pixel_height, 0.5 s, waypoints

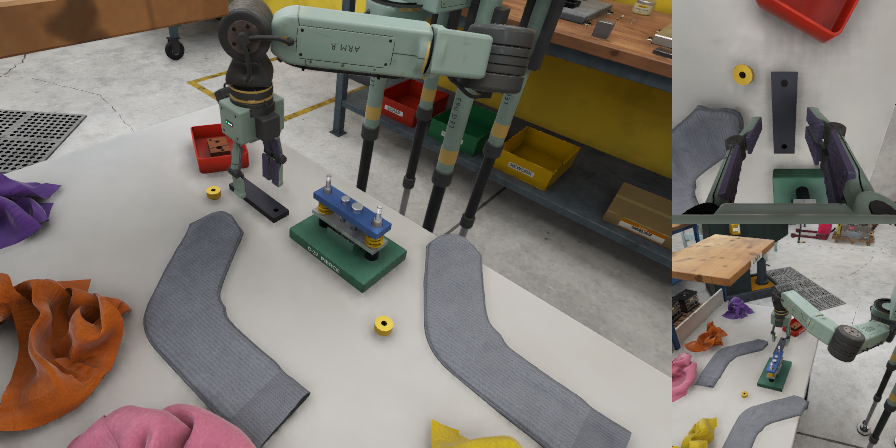R -105 433 599, 0 100 0, 70 0 71, 56. Base. Camera 480, 5 66 75, 100 -7 0

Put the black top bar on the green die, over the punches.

R257192020 B500500500
